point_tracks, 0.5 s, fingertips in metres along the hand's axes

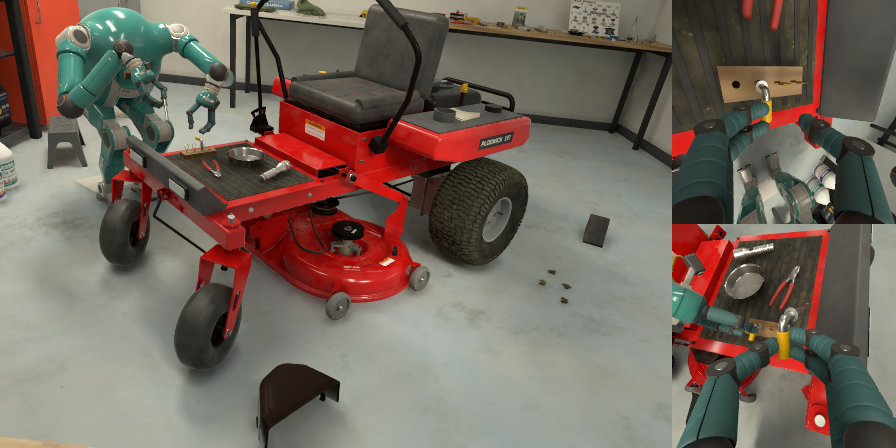R -662 -460 1917, 56 82 11, -56 47 -68, 8, tips 0 -13 144, 12 12 146, -12 12 146. L -551 -382 2014, -38 92 9, -69 -22 -69, 32, tips 0 25 145, 12 -24 146, -12 -24 146. Base. Camera 1189, 10 -89 -45
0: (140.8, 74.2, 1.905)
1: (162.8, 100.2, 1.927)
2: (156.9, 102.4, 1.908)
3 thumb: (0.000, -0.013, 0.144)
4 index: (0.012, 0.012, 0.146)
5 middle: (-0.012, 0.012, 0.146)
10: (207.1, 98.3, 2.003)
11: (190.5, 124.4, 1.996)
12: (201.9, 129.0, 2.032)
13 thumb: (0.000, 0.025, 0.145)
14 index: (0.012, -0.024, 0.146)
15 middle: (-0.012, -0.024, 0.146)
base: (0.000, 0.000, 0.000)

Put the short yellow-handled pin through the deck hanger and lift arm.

0: (140.8, 74.2, 1.905)
1: (162.0, 100.4, 1.924)
2: (157.8, 102.0, 1.911)
3 thumb: (0.000, 0.010, 0.132)
4 index: (0.012, -0.008, 0.137)
5 middle: (-0.012, -0.007, 0.137)
10: (209.5, 104.9, 2.025)
11: (195.1, 131.7, 2.022)
12: (203.2, 134.8, 2.048)
13 thumb: (0.000, 0.014, 0.142)
14 index: (0.012, -0.015, 0.144)
15 middle: (-0.012, -0.015, 0.144)
